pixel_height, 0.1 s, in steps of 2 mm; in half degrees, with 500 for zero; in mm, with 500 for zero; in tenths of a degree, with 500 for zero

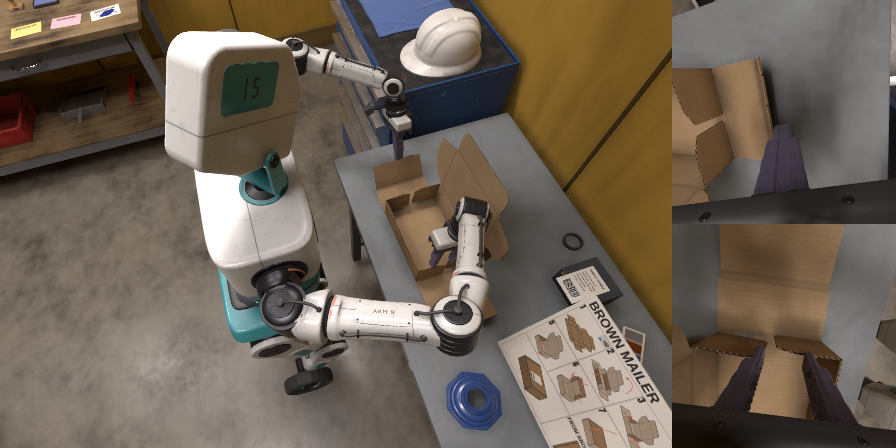R 242 1058 465, -8 100 -2, -96 -9 -28, 48. L 150 1076 844, 10 94 -32, -28 33 90, 0. Base. Camera 1928, -5 87 49, 100 6 0

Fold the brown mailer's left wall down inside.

R442262429499500500502 L402157442497500500540 B500500500
